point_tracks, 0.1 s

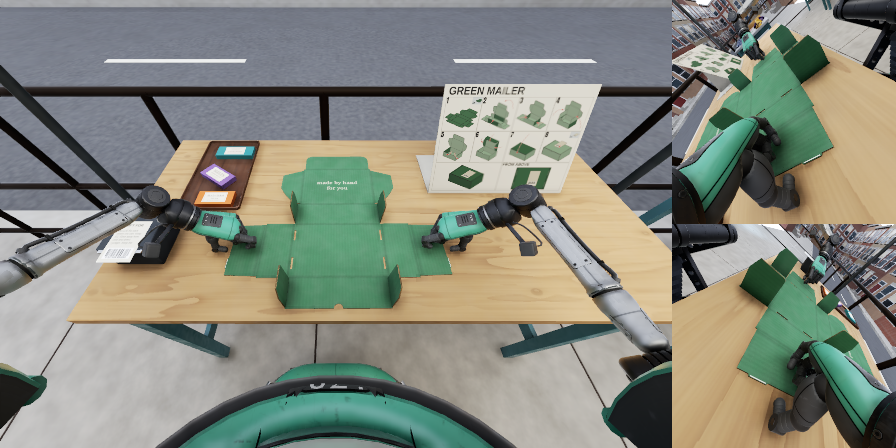R 278 68 639, -7 58 81, -99 -11 -1, 30, tips 16 16 107, 16 77 108, 6 44 75, -9 40 66, -21 39 59. L -262 70 638, 7 58 81, -99 11 0, 29, tips 16 -16 107, 16 -77 108, 6 -43 74, -10 -40 66, -21 -39 59. Base. Head 0 49. Camera 552, 0 -60 -80
0: (460.5, 222.2, 0.542)
1: (447.5, 249.3, 0.639)
2: (429.2, 247.3, 0.639)
3: (0.016, 0.016, 0.107)
4: (0.016, 0.077, 0.108)
5: (0.006, 0.044, 0.075)
6: (-0.009, 0.040, 0.066)
7: (-0.021, 0.039, 0.059)
10: (216.2, 222.9, 0.541)
11: (228.4, 250.0, 0.638)
12: (246.6, 247.9, 0.638)
13: (0.016, -0.016, 0.107)
14: (0.016, -0.077, 0.108)
15: (0.006, -0.043, 0.074)
16: (-0.010, -0.040, 0.066)
17: (-0.021, -0.039, 0.059)
base: (0.000, 0.000, 0.000)
head: (-0.002, 0.849)

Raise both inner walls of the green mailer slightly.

0: (459.6, 222.7, 0.544)
1: (447.0, 249.8, 0.641)
2: (428.5, 247.7, 0.641)
4: (0.016, 0.078, 0.108)
5: (0.007, 0.044, 0.075)
7: (-0.021, 0.040, 0.059)
10: (217.0, 223.7, 0.543)
11: (228.9, 250.7, 0.640)
12: (247.3, 248.5, 0.640)
16: (-0.010, -0.041, 0.066)
